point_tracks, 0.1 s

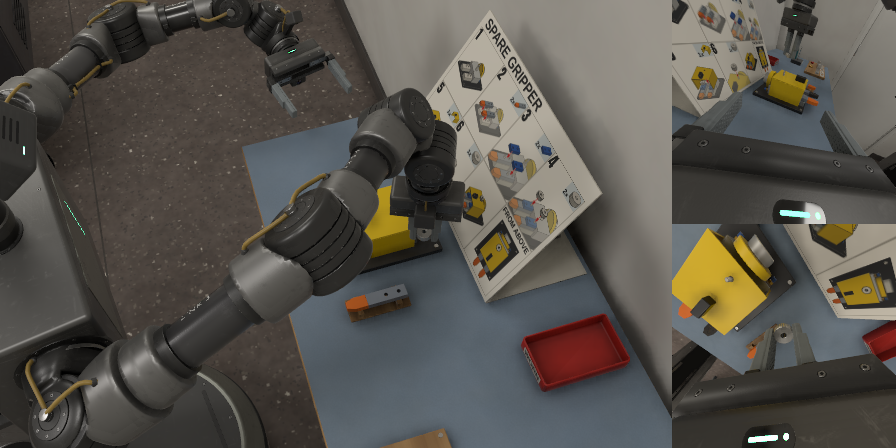R 146 13 1253, 5 55 84, 99 11 -13, 24. L -31 -239 1435, 52 77 -38, -85 43 -29, 110. Base. Camera 1190, -5 -55 -84
0: (426.8, 188.6, 1.152)
1: (410.0, 229.6, 1.256)
2: (436.5, 232.4, 1.250)
10: (287.6, 54.0, 1.481)
11: (288.9, 110.3, 1.416)
12: (347.9, 83.9, 1.454)
base: (0.000, 0.000, 0.000)

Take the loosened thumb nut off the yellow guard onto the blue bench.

0: (430.3, 215.9, 1.190)
1: (420.8, 253.5, 1.293)
2: (432.2, 256.4, 1.288)
10: (287.6, 53.9, 1.482)
11: (288.9, 110.2, 1.417)
12: (347.9, 83.9, 1.454)
